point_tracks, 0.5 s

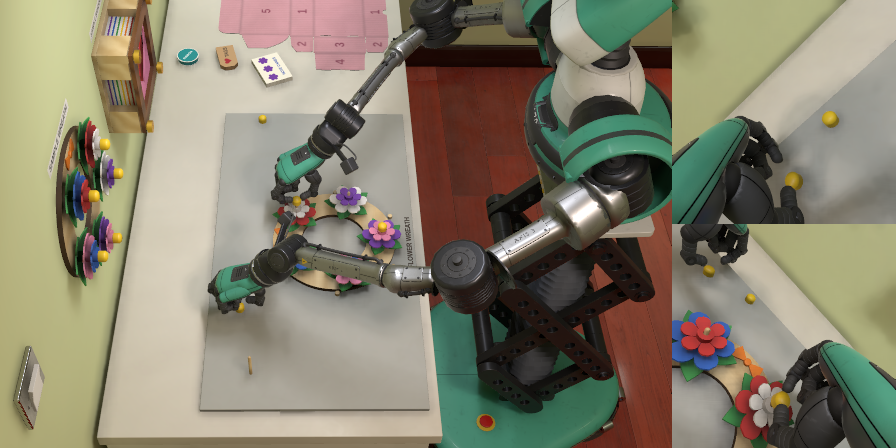R -84 -48 1883, -2 64 76, -96 19 -19, 6, tips 17 31 107, 18 60 108, 6 44 69, -10 41 62, -21 40 56. L -191 155 1765, -3 64 77, 99 10 -5, 16, tips 17 -25 106, 17 -69 108, 6 -43 74, -10 -40 66, -21 -39 60. Base. Camera 1491, 2 -64 -77
0: (294.2, 159.7, 1.792)
1: (300.8, 198.7, 1.886)
2: (288.8, 201.0, 1.881)
3: (0.017, 0.031, 0.107)
4: (0.018, 0.060, 0.108)
5: (0.006, 0.044, 0.069)
6: (-0.010, 0.041, 0.062)
7: (-0.021, 0.040, 0.056)
10: (233.8, 264.9, 1.673)
11: (246.5, 303.1, 1.764)
12: (228.5, 301.1, 1.766)
13: (0.017, -0.025, 0.106)
14: (0.017, -0.069, 0.108)
15: (0.006, -0.043, 0.074)
16: (-0.010, -0.040, 0.066)
17: (-0.021, -0.039, 0.060)
base: (0.000, 0.000, 0.000)

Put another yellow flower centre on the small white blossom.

0: (294.1, 163.5, 1.800)
1: (299.9, 202.3, 1.894)
2: (289.5, 204.3, 1.890)
3: (0.017, 0.033, 0.105)
4: (0.018, 0.057, 0.108)
10: (233.8, 264.9, 1.673)
11: (246.6, 303.1, 1.764)
12: (228.4, 301.2, 1.766)
15: (0.006, -0.043, 0.073)
16: (-0.011, -0.040, 0.066)
17: (-0.020, -0.039, 0.059)
